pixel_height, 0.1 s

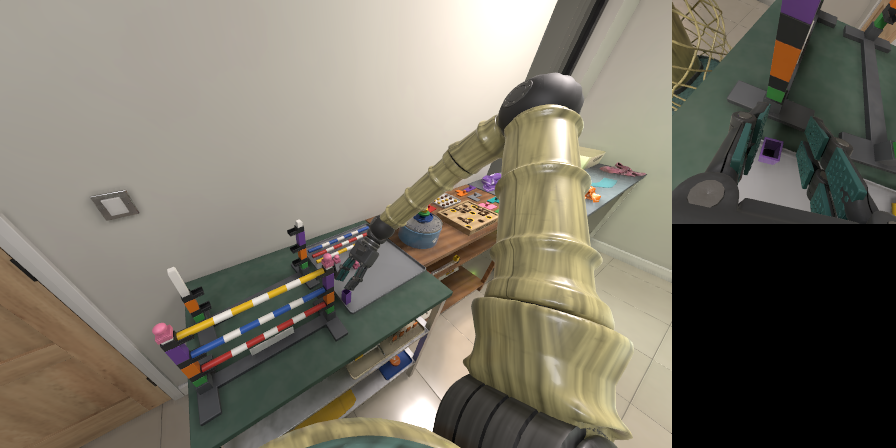R 36 625 539, -55 71 -43, -62 0 78, 42. Base. Camera 745, 0 57 82, 100 0 0

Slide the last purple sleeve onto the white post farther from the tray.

R346282108500499500500 B500500500
